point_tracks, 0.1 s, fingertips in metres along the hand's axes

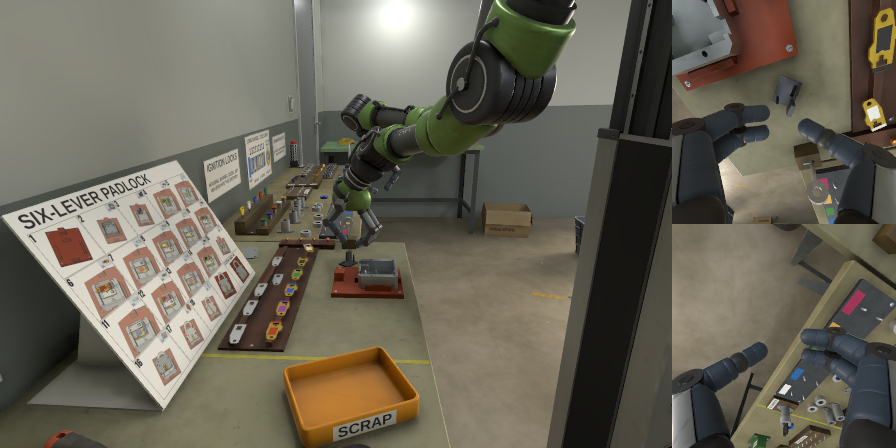R 128 -94 1163, 2 95 30, -88 16 -44, 32, tips 0 -25 130, 12 24 131, -12 24 131. L 37 48 935, 2 95 30, -89 -12 44, 27, tips 0 23 129, 12 -22 130, -12 -22 130. Base. Camera 372, -2 -95 -30
0: (379.3, 149.1, 1.127)
1: (386.2, 189.6, 1.175)
2: (371.2, 191.8, 1.152)
3 thumb: (0.000, -0.025, 0.130)
4 index: (0.012, 0.024, 0.131)
5 middle: (-0.012, 0.024, 0.131)
10: (350.3, 193.7, 0.898)
11: (341.8, 242.2, 0.945)
12: (360.2, 245.0, 0.924)
13 thumb: (0.000, 0.023, 0.129)
14 index: (0.012, -0.022, 0.130)
15 middle: (-0.012, -0.022, 0.130)
base: (0.000, 0.000, 0.000)

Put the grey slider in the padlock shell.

0: (379.2, 149.2, 1.128)
1: (386.2, 189.7, 1.175)
2: (371.1, 191.9, 1.152)
3 thumb: (0.000, -0.025, 0.129)
4 index: (0.012, 0.025, 0.131)
5 middle: (-0.012, 0.025, 0.131)
10: (350.2, 193.5, 0.899)
11: (342.6, 242.2, 0.945)
12: (359.3, 244.8, 0.926)
13 thumb: (0.000, 0.023, 0.130)
14 index: (0.012, -0.022, 0.131)
15 middle: (-0.012, -0.022, 0.131)
